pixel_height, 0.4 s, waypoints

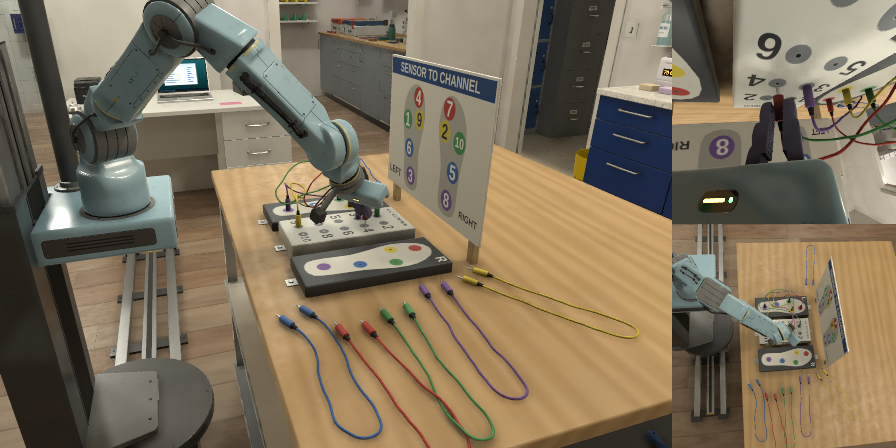R 51 407 980, 32 85 42, -80 0 60, 11. Base. Camera 480, 0 41 91, 100 0 0

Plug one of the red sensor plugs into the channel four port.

R360217056500500500489 B500500500
